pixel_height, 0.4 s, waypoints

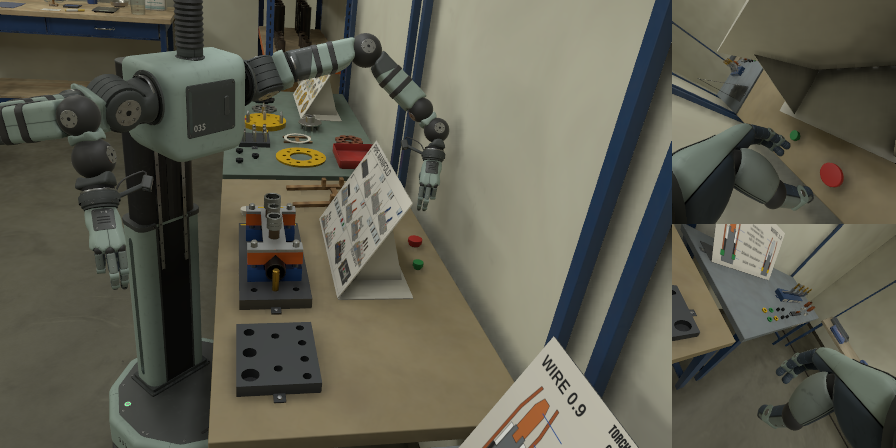R -329 558 822, 0 100 0, 41 0 -91, 40, tips 13 13 105, 20 66 106, 6 65 105, -9 34 55. L 298 665 1450, 1 100 8, 12 -8 99, 52, tips 12 -7 105, 20 -72 106, 6 -72 105, -8 -34 55. Base. Camera 808, 4 46 89, 100 -8 0

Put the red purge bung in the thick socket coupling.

R117274250t500500500i500500500m500500500r500500499 L415237024500499499501t500499500i500501500m500502500r500500500 B500500500
